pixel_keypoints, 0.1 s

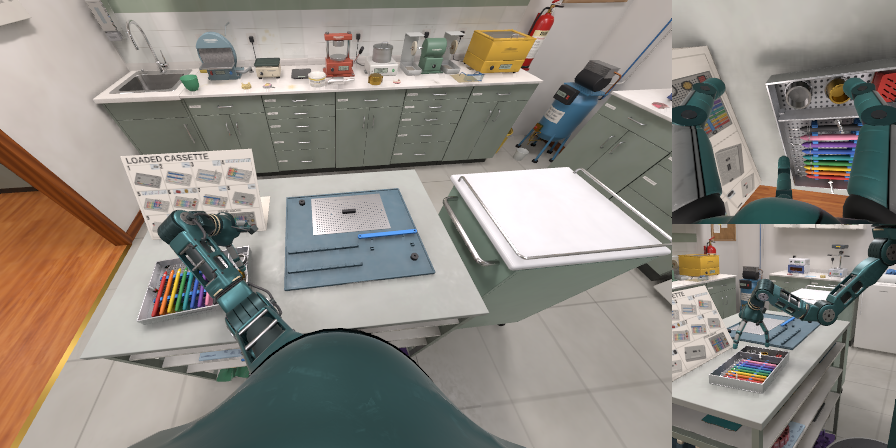R -337 77 738, -8 52 85, -47 73 -49, 146, tips 0 -81 152, 71 41 152, -71 41 153. Base. Camera 693, 0 -63 -78

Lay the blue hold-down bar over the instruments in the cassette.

R385502489413507484382558497t500511500i489494500m511494500
